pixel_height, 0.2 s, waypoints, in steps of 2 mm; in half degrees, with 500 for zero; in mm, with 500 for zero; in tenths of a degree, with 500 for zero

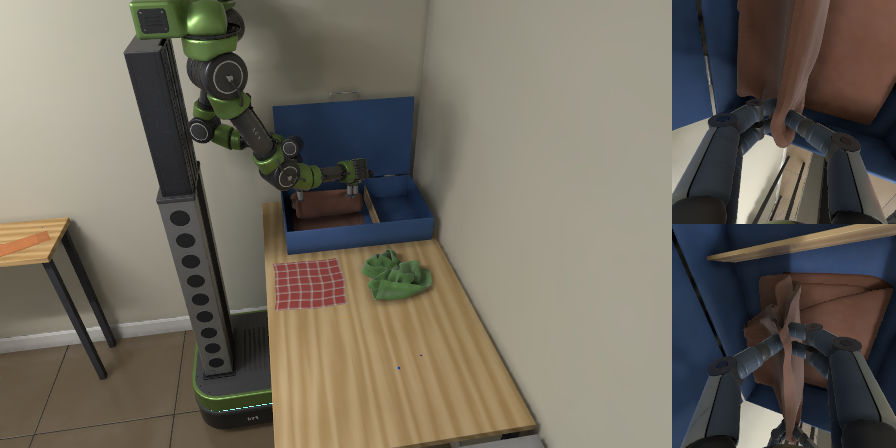R 44 1021 1634, -6 93 36, 15 36 -92, 2, tips 0 -8 141, 12 11 145, -12 11 145. L -158 1021 1607, 1 92 40, 18 39 -90, 2, tips 0 8 141, 12 -11 146, -12 -10 145. Base. Camera 1963, -1 59 81, 100 1 0

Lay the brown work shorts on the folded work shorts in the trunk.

R349192469498500500498t500516491i500485493m500485493 L299196469498500501498t500483492i500518492m500517492 B500500500
